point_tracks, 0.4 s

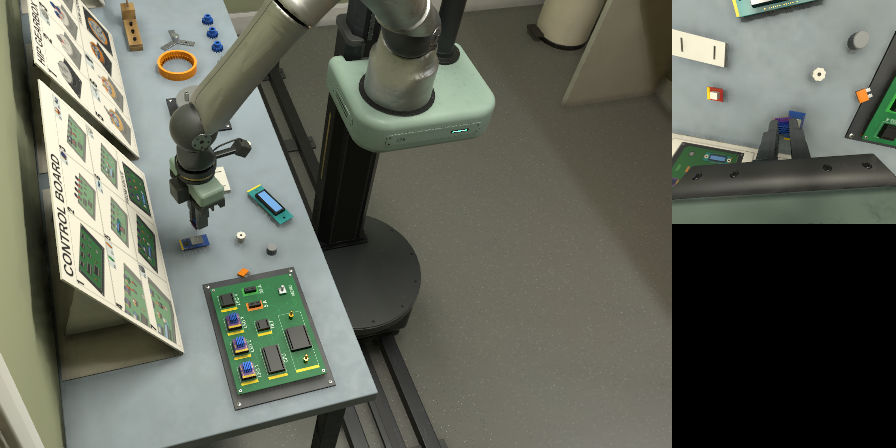R -251 -11 1336, -11 64 76, 59 65 -47, 13. Base. Camera 1087, 11 -64 -76
0: (195.3, 171.4, 1.245)
1: (193.2, 211.3, 1.344)
2: (202.3, 223.0, 1.329)
base: (0.000, 0.000, 0.000)

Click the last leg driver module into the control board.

0: (200.7, 182.3, 1.220)
1: (197.6, 226.3, 1.312)
2: (208.0, 229.5, 1.310)
